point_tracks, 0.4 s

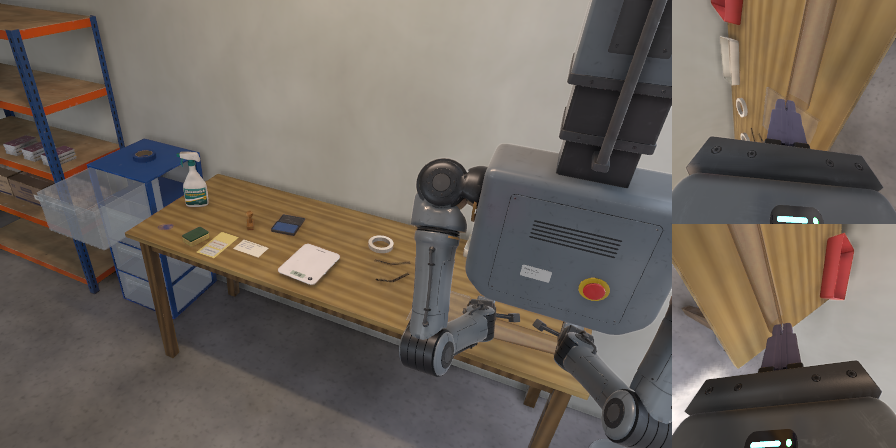R 672 341 1408, 31 20 93, 31 -95 10, 2. L 459 282 1491, 31 20 93, -31 95 -10, 2. Base. Camera 1949, 3 -84 -54
0: (569.4, 340.2, 1.296)
1: (562.3, 342.4, 1.407)
2: (564.3, 335.3, 1.409)
10: (481.2, 312.5, 1.380)
11: (481.5, 316.7, 1.490)
12: (483.4, 310.0, 1.492)
base: (0.000, 0.000, 0.000)

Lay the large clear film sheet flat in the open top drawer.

0: (578.9, 305.6, 1.290)
1: (571.2, 311.9, 1.399)
2: (572.9, 305.3, 1.402)
10: (490.2, 279.9, 1.372)
11: (489.5, 287.8, 1.482)
12: (491.2, 281.7, 1.484)
